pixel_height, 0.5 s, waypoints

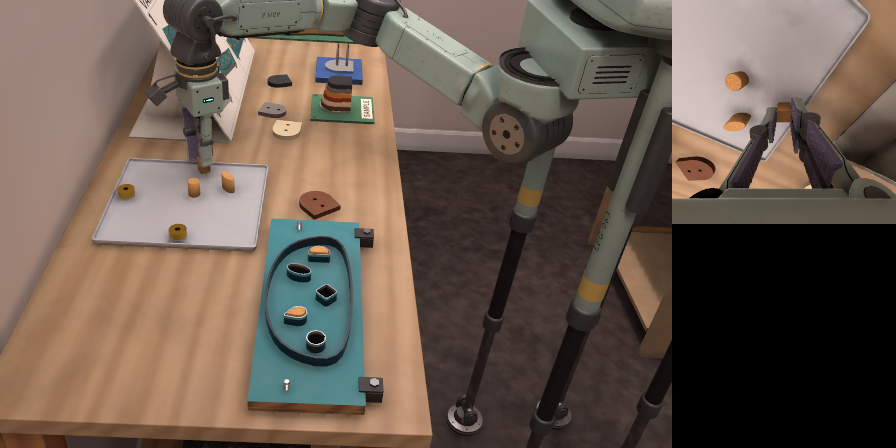R -194 643 1033, 0 100 0, -50 0 86, 17. Base. Camera 687, 3 60 80, 100 -6 0

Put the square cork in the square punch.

R206128104500498509493 B500500500
